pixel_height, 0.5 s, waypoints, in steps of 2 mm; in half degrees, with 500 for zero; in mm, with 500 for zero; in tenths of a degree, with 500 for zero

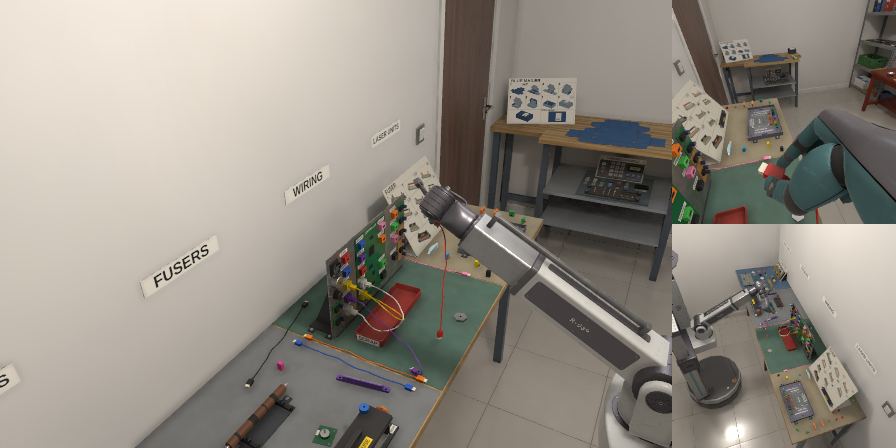R 246 709 1307, -29 77 57, 89 -1 46, 0, tips 19 35 123, 16 62 122, 7 33 72, -8 29 64, -18 31 58. Base. Camera 1964, -3 47 88, 100 6 0

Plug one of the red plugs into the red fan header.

Rt500507497i501493498m500500500r499500498l501500501 B500500500
